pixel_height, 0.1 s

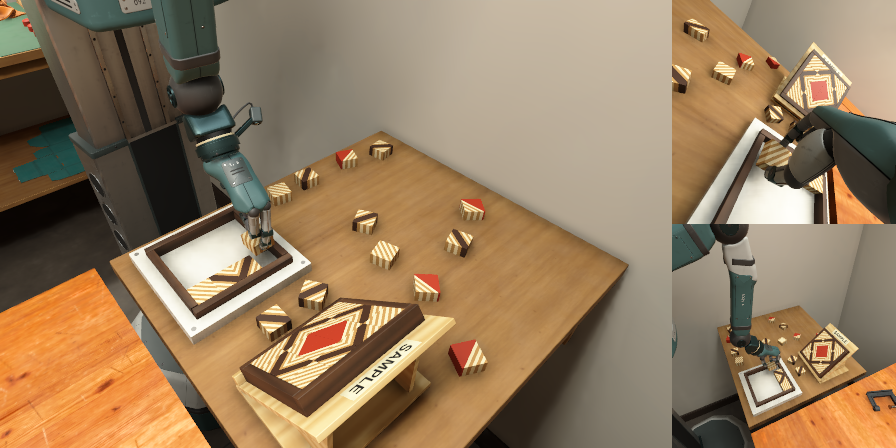R -130 506 542, 0 100 2, 55 2 -84, 21, tips 15 22 124, 15 71 125, 7 45 64. Base. Camera 575, 0 67 75, 100 0 0

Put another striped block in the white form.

R256236061502502500485t501507499i501493499m500500501 B500500500
